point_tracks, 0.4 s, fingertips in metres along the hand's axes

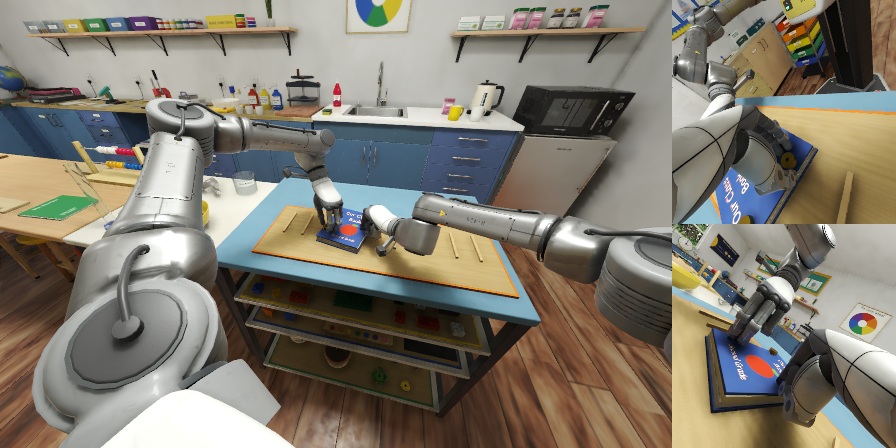R 90 16 734, -25 38 89, -37 -89 27, 0, tips 22 48 87, 18 56 136, 6 47 81, -11 36 72. L -31 2 734, -1 81 59, -61 -48 64, 30, tips 15 -27 134, 26 -74 135, 7 -73 136, -11 -43 71. Base. Camera 489, 0 -80 -59
0: (378.1, 212.6, 0.627)
1: (363.8, 230.6, 0.731)
2: (361.4, 225.2, 0.736)
3 thumb: (0.022, 0.048, 0.087)
4 index: (0.018, 0.056, 0.136)
5 middle: (0.006, 0.047, 0.081)
6 ring: (-0.011, 0.036, 0.072)
10: (324.9, 191.1, 0.663)
11: (321.3, 220.1, 0.750)
12: (330.1, 227.4, 0.718)
13 thumb: (0.015, -0.027, 0.134)
14 index: (0.026, -0.074, 0.135)
15 middle: (0.007, -0.073, 0.136)
16 ring: (-0.011, -0.043, 0.071)
base: (0.000, 0.000, 0.000)

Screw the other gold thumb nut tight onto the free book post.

0: (377.6, 214.8, 0.633)
1: (363.8, 232.7, 0.737)
2: (361.3, 227.3, 0.742)
3 thumb: (0.023, 0.048, 0.086)
4 index: (0.019, 0.051, 0.134)
10: (324.3, 191.3, 0.664)
11: (317.5, 223.3, 0.737)
12: (332.7, 224.4, 0.733)
14 index: (0.026, -0.073, 0.135)
15 middle: (0.007, -0.074, 0.136)
16 ring: (-0.011, -0.044, 0.071)
